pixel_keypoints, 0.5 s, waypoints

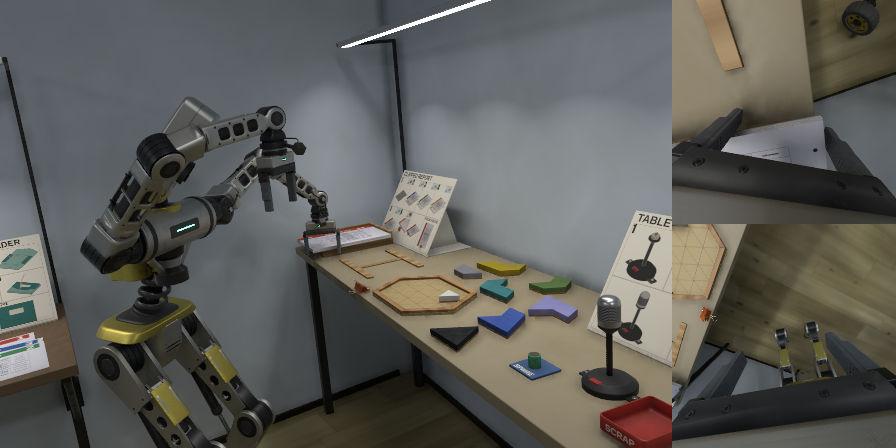R -139 -57 1449, 11 97 22, -41 24 -88, 110. L -49 106 2203, 10 97 21, -99 8 10, 110. Base. Camera 599, -11 -97 -22

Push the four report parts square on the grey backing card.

R438395500 L483494499472541499502537500 B500500500
